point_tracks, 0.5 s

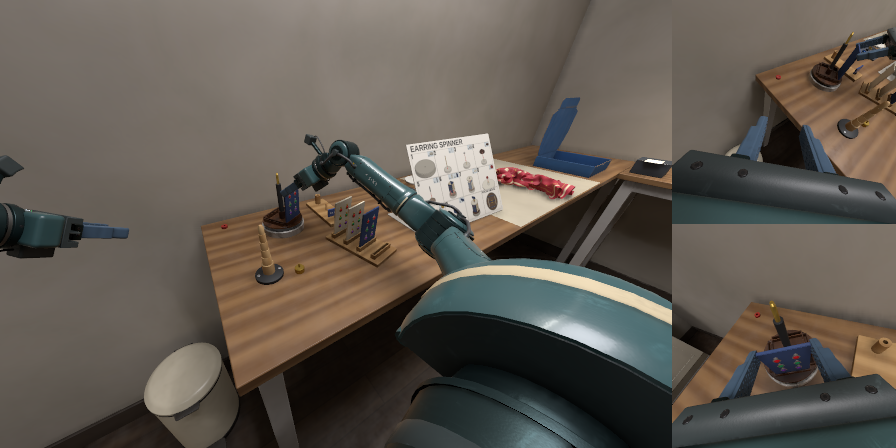R -131 -109 704, -73 32 61, 44 -46 77, 69. L -438 13 447, 22 9 97, 96 13 -23, 45. Base. Head -45 31. Camera 1281, 0 -86 -51
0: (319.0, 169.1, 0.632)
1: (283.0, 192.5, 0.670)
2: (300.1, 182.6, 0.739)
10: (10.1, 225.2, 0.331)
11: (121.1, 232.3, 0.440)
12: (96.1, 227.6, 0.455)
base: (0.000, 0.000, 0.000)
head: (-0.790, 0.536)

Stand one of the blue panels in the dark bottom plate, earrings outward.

0: (322.9, 165.6, 0.653)
1: (288.0, 190.7, 0.679)
2: (298.7, 181.5, 0.745)
10: (10.1, 225.3, 0.331)
11: (121.0, 232.4, 0.440)
12: (96.1, 227.7, 0.455)
head: (-0.788, 0.537)
